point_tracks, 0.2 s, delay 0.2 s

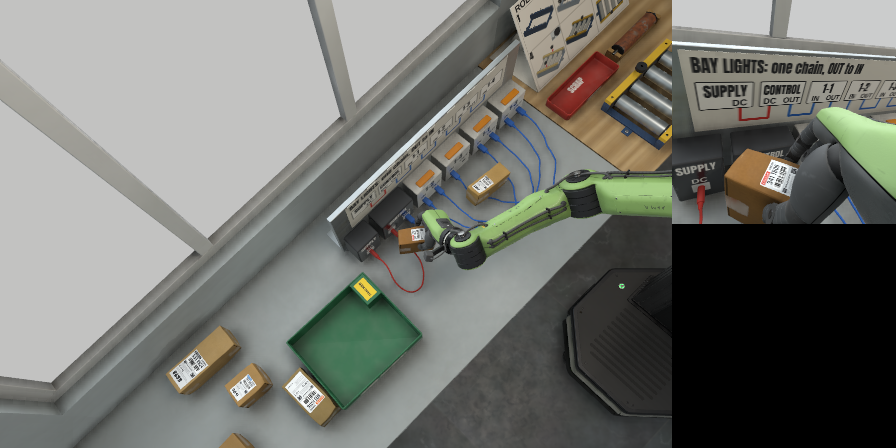R 215 29 1510, -26 34 90, -13 -94 32, 26, tips 15 18 124, 15 74 125, 7 45 63, -10 43 56. Base. Camera 1621, -15 -33 -93
0: (438.0, 217.7, 1.401)
1: (420.1, 242.6, 1.502)
2: (416.9, 225.7, 1.517)
3: (0.015, 0.018, 0.124)
4: (0.015, 0.074, 0.125)
5: (0.007, 0.045, 0.063)
6: (-0.010, 0.043, 0.056)
base: (0.000, 0.000, 0.000)

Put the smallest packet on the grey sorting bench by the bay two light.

0: (437.7, 218.2, 1.401)
1: (419.3, 240.3, 1.505)
2: (417.1, 228.9, 1.514)
3: (0.017, 0.045, 0.117)
4: (0.018, 0.048, 0.118)
5: (0.007, 0.045, 0.062)
base: (-0.088, 0.000, -0.001)
